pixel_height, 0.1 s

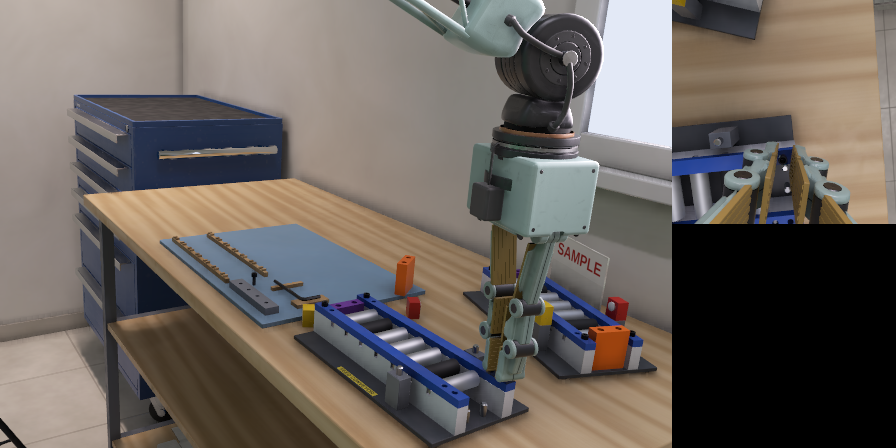R 217 348 703, 0 100 0, 33 0 -94, 15. Base. Camera 429, 2 27 96, 100 -6 0

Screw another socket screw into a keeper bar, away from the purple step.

R504356080500459500500 B500500500
